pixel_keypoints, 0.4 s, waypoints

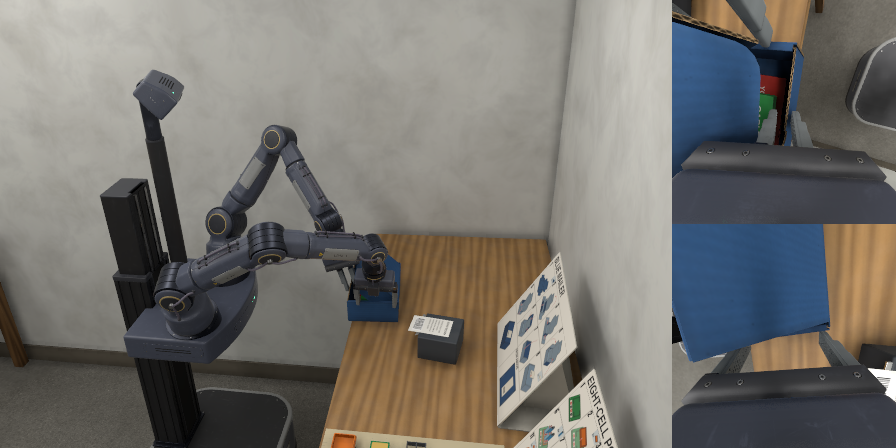R 121 235 1832, 8 74 67, 98 5 -18, 99. L 49 197 1938, 33 91 27, -93 27 24, 20. Base. Camera 1127, -6 -89 -45

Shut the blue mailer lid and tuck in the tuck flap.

R536580505518619504559622503 L500543502507595501519590501 B500500500
